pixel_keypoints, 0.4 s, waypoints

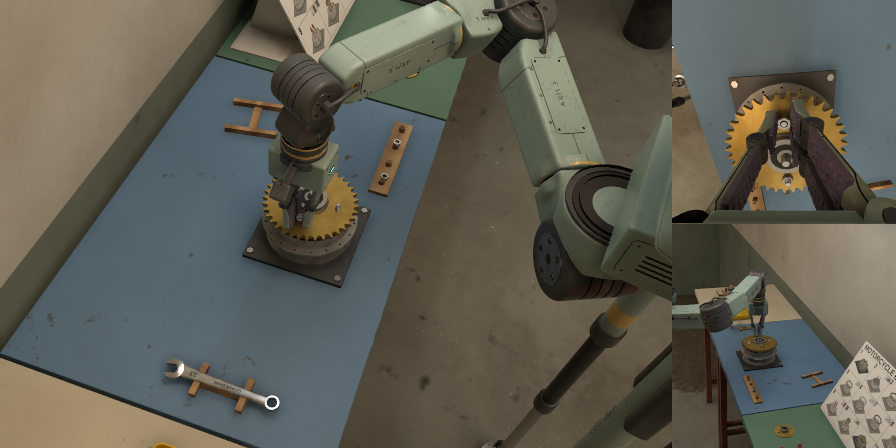R -54 -15 1013, -8 61 79, -92 -35 18, 12. Base. Camera 903, 8 -61 -79

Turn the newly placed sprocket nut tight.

R468404500480483506449486494 B500500500
